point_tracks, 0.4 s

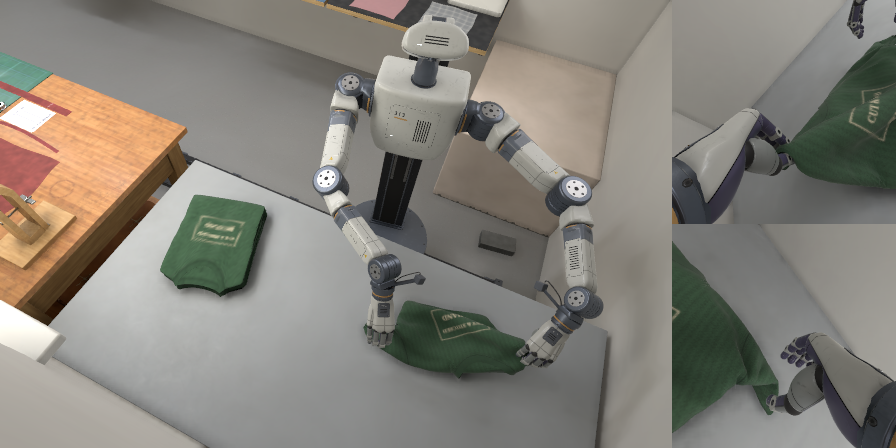R 141 316 1251, -4 54 84, 0 84 -54, 61, tips 15 9 124, 21 85 125, 4 85 125, -13 86 122, -28 88 109. L 529 368 1176, -16 63 76, 69 -48 54, 2, tips 15 -35 126, 22 -52 126, 4 -52 127, -13 -47 122, -28 -49 109. Base. Camera 1299, 4 -54 -84
0: (387.7, 313.8, 1.150)
1: (381.0, 315.1, 1.273)
2: (382.8, 341.6, 1.229)
3: (0.015, 0.009, 0.124)
4: (0.021, 0.085, 0.125)
5: (0.004, 0.085, 0.125)
6: (-0.013, 0.086, 0.122)
7: (-0.028, 0.088, 0.109)
10: (544.8, 335.0, 1.085)
11: (523.6, 350.7, 1.182)
12: (520.1, 355.6, 1.170)
13: (0.015, -0.035, 0.126)
14: (0.022, -0.052, 0.126)
15: (0.004, -0.052, 0.127)
16: (-0.013, -0.047, 0.122)
17: (-0.028, -0.049, 0.109)
base: (0.000, 0.000, 0.000)

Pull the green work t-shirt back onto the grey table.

0: (388.9, 321.2, 1.174)
1: (382.2, 321.7, 1.297)
2: (383.8, 348.0, 1.253)
5: (0.004, 0.086, 0.125)
6: (-0.012, 0.086, 0.122)
10: (544.8, 334.9, 1.085)
11: (523.5, 350.8, 1.181)
12: (520.3, 355.3, 1.170)
13: (0.021, -0.081, 0.100)
14: (0.017, -0.024, 0.113)
15: (0.005, -0.037, 0.119)
